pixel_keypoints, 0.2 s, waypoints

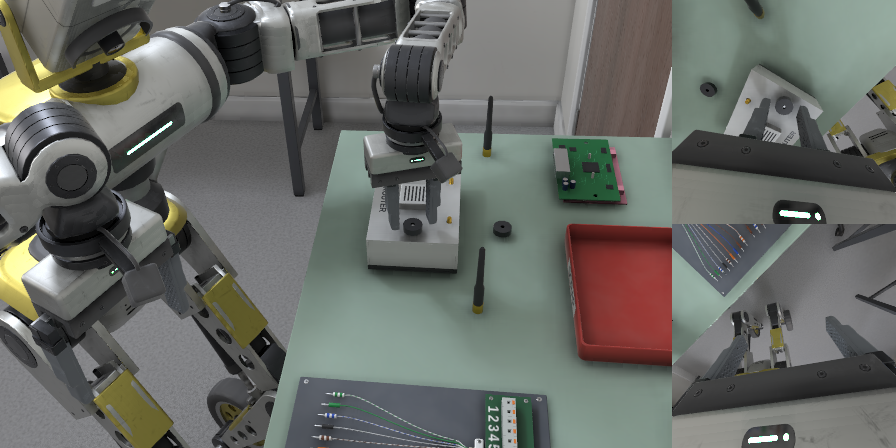R -186 106 678, 7 75 66, -56 58 -59, 110. L 100 -11 973, 7 75 65, -98 16 -8, 38. Base. Camera 725, -7 -75 -66

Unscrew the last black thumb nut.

R258529500 L575381505553498506597490504 B500500500
